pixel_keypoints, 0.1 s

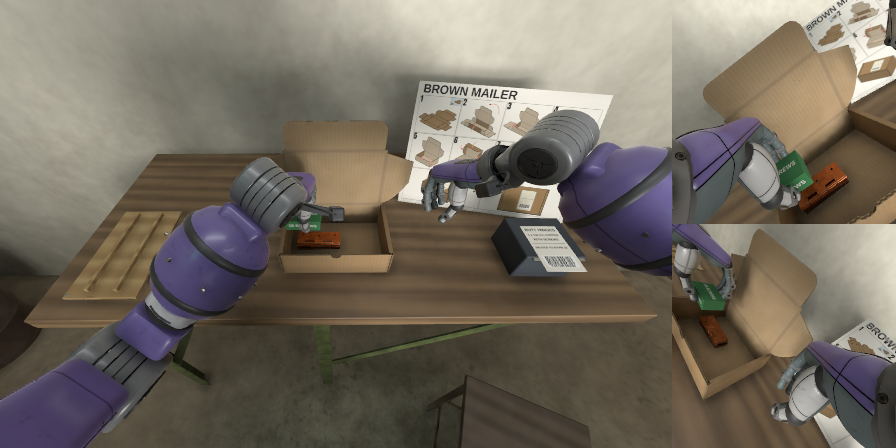R 200 -26 518, 0 67 74, -43 -67 60, 21, tips 15 29 125, 21 65 126, 4 64 125, -13 65 121. L -59 -19 536, 0 53 85, -5 85 -53, 41, tips 15 -17 125, 21 -73 125, 4 -73 125, -12 -74 121. Base. Head 0 48. Camera 1306, 0 -67 -74

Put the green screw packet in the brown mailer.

R620402499605487503593470496t500500500 L497421510497496514498469500t501482497i500510498m500505499r500502500 B500500500 E500499
